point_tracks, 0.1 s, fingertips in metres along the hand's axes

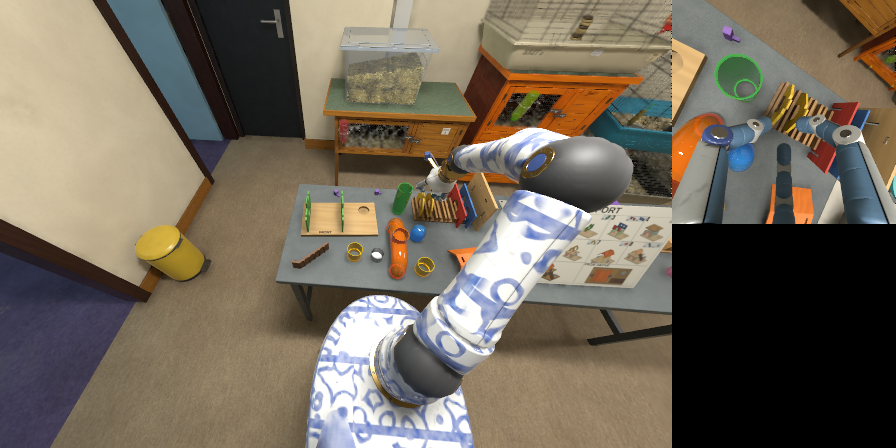R 350 -127 830, 7 16 98, 100 2 -7, 32, tips 0 -24 147, 21 12 147, -21 12 147. Base. Camera 783, 0 -58 -82
0: (442.4, 177.0, 0.712)
1: (422.2, 188.7, 0.832)
2: (436.7, 188.8, 0.828)
3 thumb: (0.000, -0.024, 0.147)
4 index: (0.021, 0.012, 0.147)
5 middle: (-0.021, 0.012, 0.147)
base: (0.000, 0.000, 0.000)

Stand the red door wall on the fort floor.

0: (459.6, 177.4, 0.721)
1: (437.7, 189.2, 0.841)
2: (452.2, 189.1, 0.836)
4 index: (0.021, 0.013, 0.147)
5 middle: (-0.022, 0.012, 0.147)
